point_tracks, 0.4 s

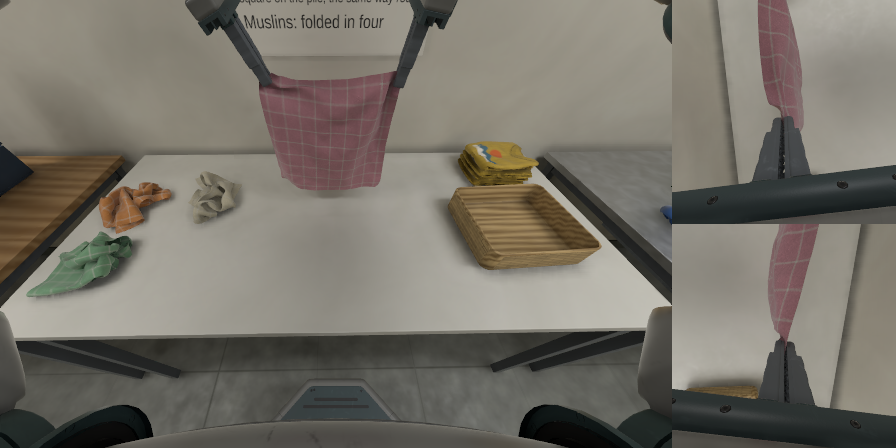R 145 -329 525, -15 51 84, 1 -85 52, 2. L -161 -333 523, 37 47 80, 0 86 -51, 3. Base. Head 0 49. Camera 575, 0 -66 -75
0: (423.9, 10.9, 0.423)
1: (399.4, 81.4, 0.519)
2: (398.1, 76.4, 0.530)
10: (224.4, 13.4, 0.427)
11: (263.5, 79.5, 0.517)
12: (265.0, 74.1, 0.529)
base: (0.000, 0.000, 0.000)
head: (-0.001, 0.850)

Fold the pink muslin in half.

0: (423.1, 9.1, 0.425)
1: (399.2, 79.7, 0.522)
2: (398.0, 74.3, 0.533)
10: (225.3, 15.0, 0.432)
11: (264.0, 80.3, 0.521)
12: (265.5, 74.4, 0.535)
head: (-0.001, 0.848)
